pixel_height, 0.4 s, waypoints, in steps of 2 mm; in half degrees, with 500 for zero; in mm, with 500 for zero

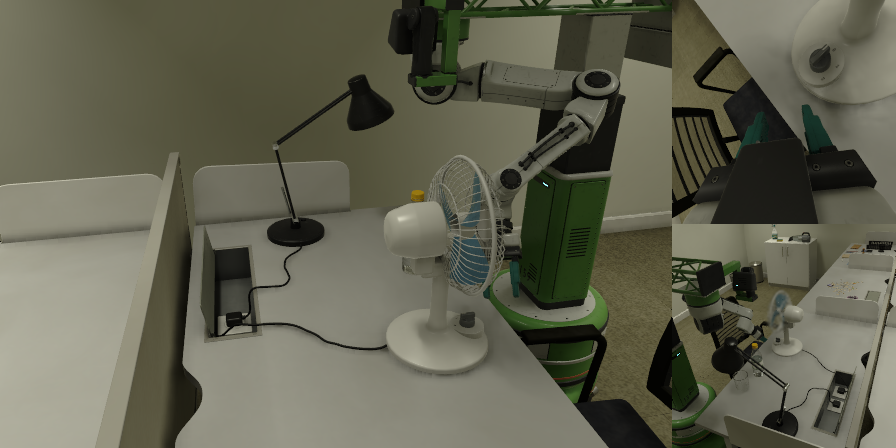R 345 648 1029, -2 77 -64, -92 24 31, 50. Camera 1473, -1 42 91, 100 2 0

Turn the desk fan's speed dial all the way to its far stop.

R473301411478490530500
